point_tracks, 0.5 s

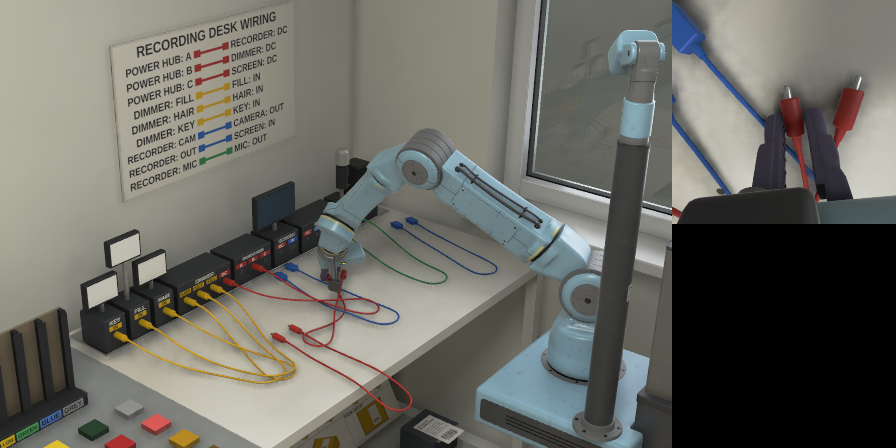R -23 120 2488, -15 63 76, 95 -13 30, 16. Base. Camera 1155, 1 -91 -41
0: (332.8, 242.5, 2.397)
1: (317.9, 275.2, 2.482)
2: (332.3, 273.0, 2.493)
base: (0.000, 0.000, 0.000)

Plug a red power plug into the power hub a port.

0: (332.4, 242.5, 2.397)
1: (320.6, 274.7, 2.485)
2: (328.8, 273.5, 2.491)
